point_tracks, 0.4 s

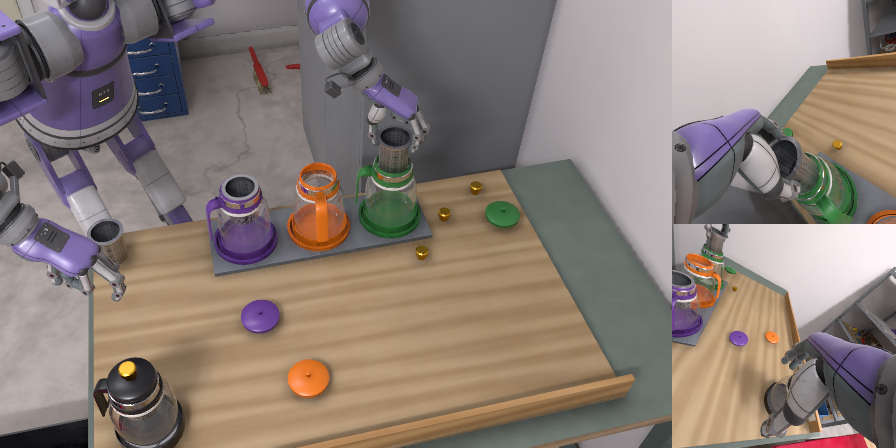R -382 92 1096, 0 67 74, 98 15 -14, 86, tips 15 -4 124, 24 97 125, 6 97 126, -10 40 66. L 111 -156 1353, 2 66 75, -98 -15 15, 52, tips 15 -14 124, 24 -82 125, 6 -81 125, -10 -42 58. Base. Camera 1125, 0 -67 -74
0: (64.1, 231.2, 1.008)
1: (54.7, 277.5, 1.104)
2: (118.4, 288.7, 1.089)
3: (0.015, -0.004, 0.124)
4: (0.024, 0.097, 0.125)
5: (0.006, 0.097, 0.126)
6: (-0.010, 0.040, 0.066)
10: (396.3, 90.1, 1.263)
11: (374.5, 138.5, 1.358)
12: (412.2, 143.4, 1.347)
13: (0.015, -0.014, 0.124)
14: (0.024, -0.082, 0.125)
15: (0.006, -0.081, 0.125)
16: (-0.010, -0.042, 0.058)
base: (0.000, 0.000, 0.000)

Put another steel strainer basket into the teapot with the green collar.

0: (64.1, 231.2, 1.008)
1: (54.5, 277.5, 1.104)
2: (118.7, 288.8, 1.089)
3: (0.016, -0.004, 0.124)
6: (-0.010, 0.040, 0.065)
10: (395.2, 106.0, 1.289)
11: (377.5, 152.8, 1.383)
12: (407.0, 156.7, 1.374)
13: (0.016, -0.020, 0.124)
14: (0.023, -0.078, 0.125)
15: (0.006, -0.078, 0.124)
16: (-0.010, -0.041, 0.058)
